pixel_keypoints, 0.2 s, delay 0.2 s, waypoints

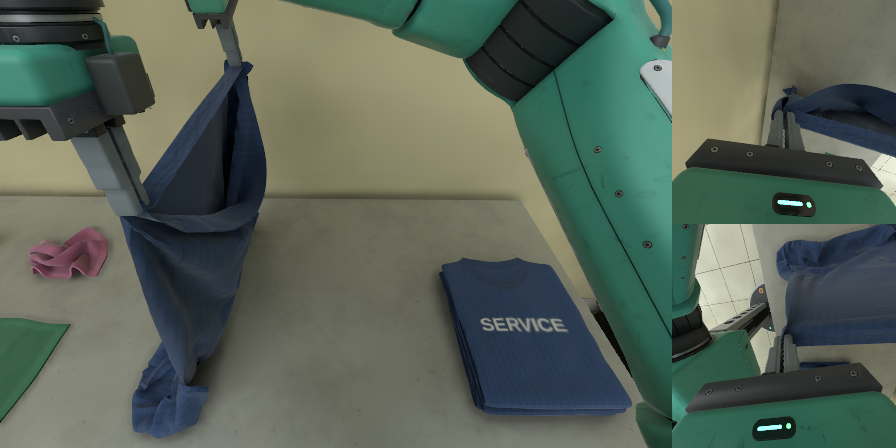R -186 -23 268, 0 81 58, -1 -58 81, 2. L -181 -299 533, 0 50 86, 0 86 -50, 4. Base. Head 0 46. Camera 1489, 0 -69 -72

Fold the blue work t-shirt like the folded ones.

R211202465281455479293440467 L372126483396244489397235484 B500500500
